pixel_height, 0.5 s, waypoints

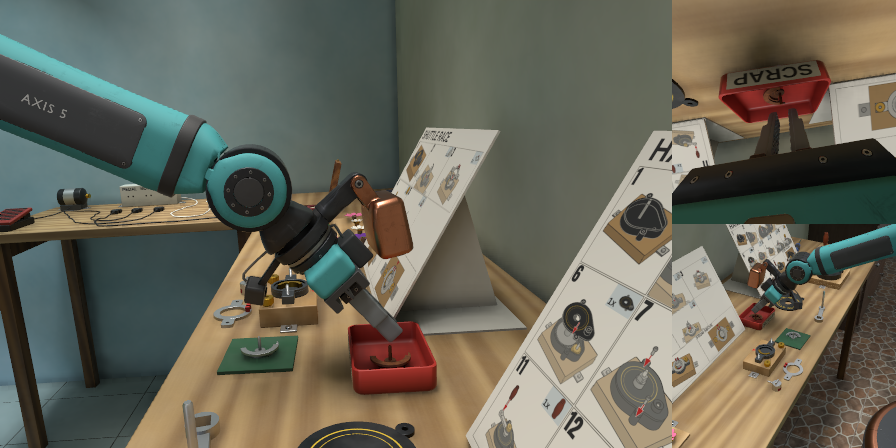R 47 233 529, 63 77 10, -15 0 99, 14. Camera 284, -1 20 98, 100 5 0

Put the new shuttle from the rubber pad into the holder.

R320263124499479502500
